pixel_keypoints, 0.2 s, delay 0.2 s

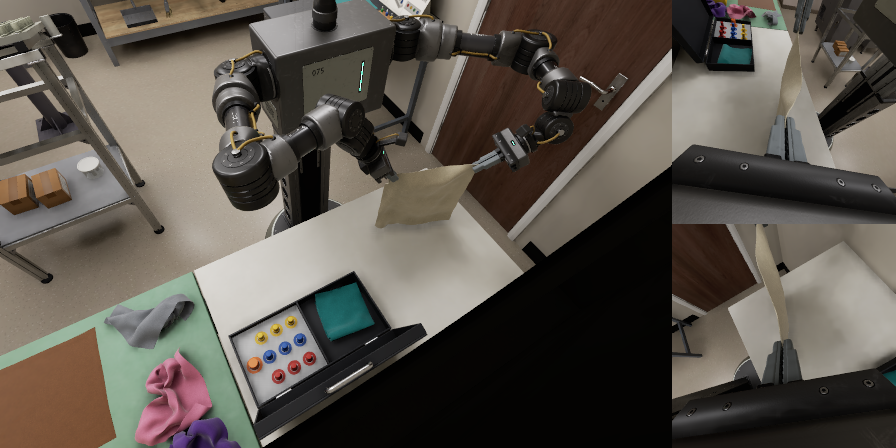R 156 -131 944, 55 35 76, 20 83 -53, 2. L 402 -163 988, -82 44 37, -20 -83 52, 2. Base. Camera 1835, 5 -54 -84

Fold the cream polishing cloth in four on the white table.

R536414505555441503557447508 L682398505639426503640432508 B500500500
